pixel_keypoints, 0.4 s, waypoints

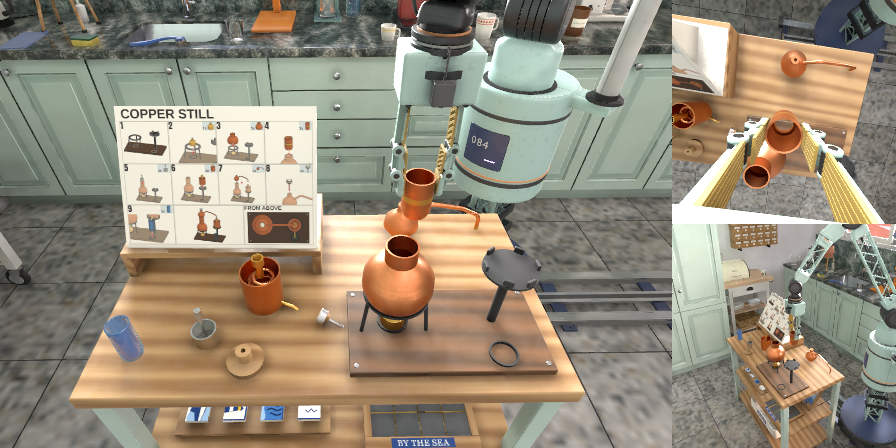R 154 -80 752, 0 76 65, 100 -1 1, 57. Base. Camera 702, 0 -76 -65

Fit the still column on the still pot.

R587334364557436379598436378 B500500500
